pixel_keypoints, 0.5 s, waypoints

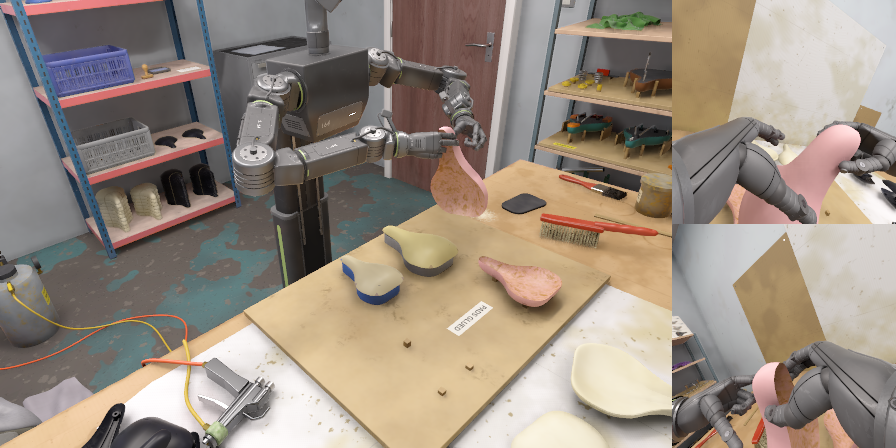R 280 -211 1155, 73 -7 68, 68 9 -73, 33, tips 12 15 104, 20 60 105, 5 62 105, -9 36 47, -18 35 43. L 328 -209 1203, -53 76 -38, -69 -12 72, 81, tips 13 11 103, 20 -89 104, 5 -90 105, -8 -34 56, -18 -33 50. Base. Camera 831, -6 -86 -51

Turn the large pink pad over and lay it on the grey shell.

R580371499601376495614374504t501513498i499494499m500493498r500500500l500500500 L633346479599397486632399486t501499500i500500500m500500500r500500499l500500500 B500500500
